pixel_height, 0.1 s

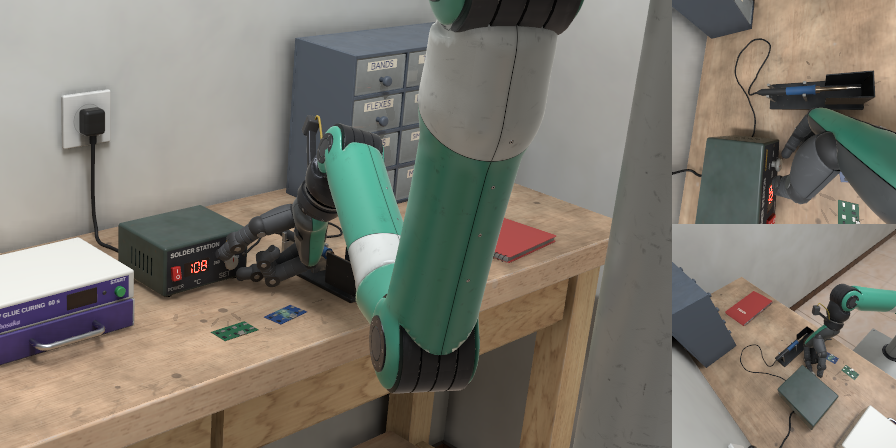R -94 642 1492, -86 50 8, 48 75 45, 19, tips 21 30 153, 23 86 154, 9 55 88. Camera 685, 3 36 93, 100 -7 0

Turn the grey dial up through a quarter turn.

R247262049502500497501t500500500i500501500m500500503
